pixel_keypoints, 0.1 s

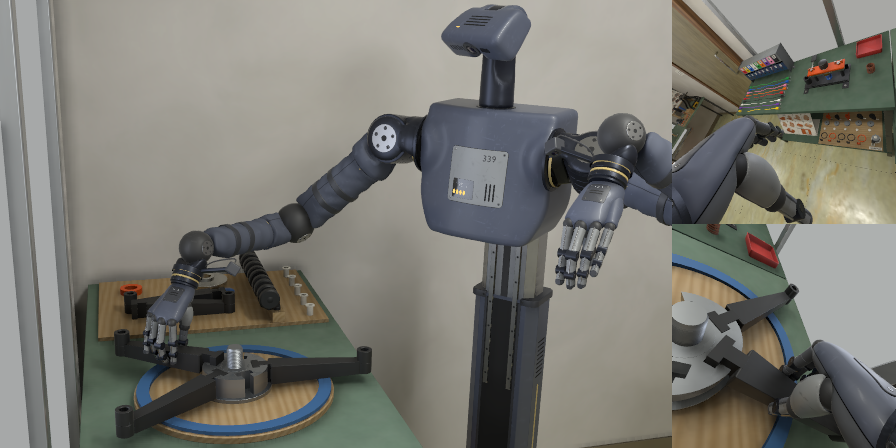R -329 264 1753, -3 96 26, -40 23 -89, 30, tips 13 25 128, 22 70 129, 3 69 131, -15 68 126, -29 89 109. L 375 69 1317, -2 96 27, 57 -21 79, 96, tips 15 12 123, 21 -106 124, 4 -106 125, -13 -107 122, -28 -104 102. Base. Camera 796, 2 -96 -27

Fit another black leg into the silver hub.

R341616502345693498336702506t499546484i499486498m501485496r502485496l501500500 L746452500t500500500 B500500500
